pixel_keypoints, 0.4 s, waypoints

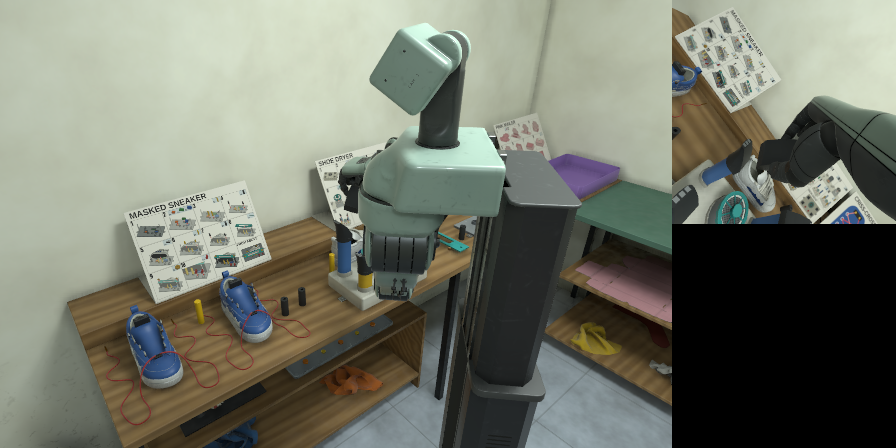R 56 -89 1406, -3 65 76, -79 -48 39, 24, tips 20 26 149, 20 84 150, 8 54 76, -13 52 67. Base. Camera 952, -1 -88 -47

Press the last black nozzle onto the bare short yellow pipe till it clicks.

R561396549562448534556442534t501526493i504475493m500500500r500500500 B500500500
